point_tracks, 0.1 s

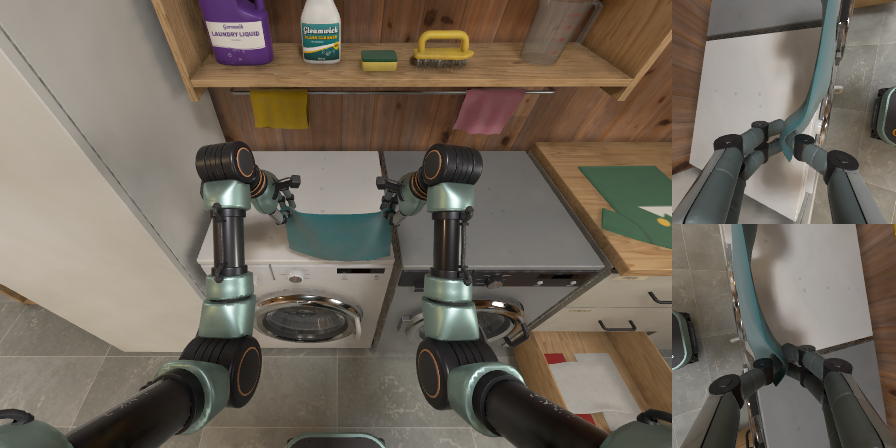R 125 -34 690, -27 25 93, 12 -95 29, 0, tips 0 -8 145, 12 5 147, -12 6 147. L -116 -37 691, 27 26 93, 11 95 -29, 0, tips 0 8 145, 12 -6 146, -12 -6 146. Base. Head 0 50. Camera 1587, 0 -65 -76
0: (413.7, 190.8, 0.579)
1: (387.2, 212.7, 0.687)
2: (387.8, 204.9, 0.693)
3: (0.000, -0.008, 0.145)
4: (0.012, 0.005, 0.147)
5: (-0.012, 0.006, 0.147)
10: (260.9, 189.0, 0.580)
11: (286.6, 211.3, 0.688)
12: (286.1, 203.5, 0.694)
13: (0.000, 0.008, 0.145)
14: (0.012, -0.006, 0.146)
15: (-0.012, -0.006, 0.146)
base: (0.000, 0.000, 0.000)
head: (-0.002, 0.871)

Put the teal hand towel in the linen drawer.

0: (412.3, 190.2, 0.582)
1: (386.3, 212.3, 0.690)
2: (386.9, 204.5, 0.696)
3: (0.000, 0.025, 0.123)
4: (0.012, -0.022, 0.131)
5: (-0.012, -0.020, 0.131)
10: (260.2, 188.6, 0.583)
11: (286.0, 210.9, 0.692)
12: (285.5, 203.1, 0.698)
13: (0.000, -0.025, 0.123)
14: (0.012, 0.019, 0.131)
15: (-0.012, 0.021, 0.131)
base: (-0.019, -0.010, -0.001)
